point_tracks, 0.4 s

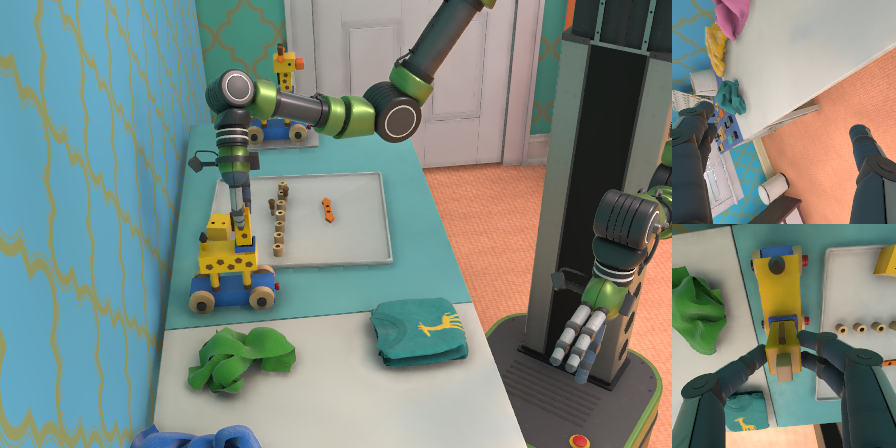R -184 -18 1510, 3 82 57, -6 -57 82, 24, tips 0 -21 144, 12 20 146, -12 20 146. L 359 215 1178, -43 90 -11, 43 31 85, 126, tips 0 75 145, 12 -74 147, -12 -74 147. Base. Camera 1029, -4 -83 -56
0: (233.1, 159.6, 1.441)
1: (239.2, 220.1, 1.491)
2: (240.1, 207.4, 1.528)
3: (0.000, -0.021, 0.144)
4: (0.012, 0.020, 0.146)
5: (-0.012, 0.020, 0.146)
10: (604.7, 293.7, 1.191)
11: (581.4, 373.2, 1.240)
12: (564.5, 357.9, 1.116)
13: (0.000, 0.075, 0.145)
14: (0.012, -0.074, 0.147)
15: (-0.012, -0.074, 0.147)
base: (0.000, 0.000, 0.000)

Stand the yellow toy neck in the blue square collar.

0: (234.0, 165.2, 1.448)
1: (240.1, 223.1, 1.504)
2: (240.7, 214.6, 1.528)
3: (0.000, -0.002, 0.136)
4: (0.012, 0.003, 0.141)
5: (-0.012, 0.003, 0.140)
10: (604.8, 293.5, 1.191)
11: (581.5, 373.0, 1.240)
12: (564.6, 357.7, 1.116)
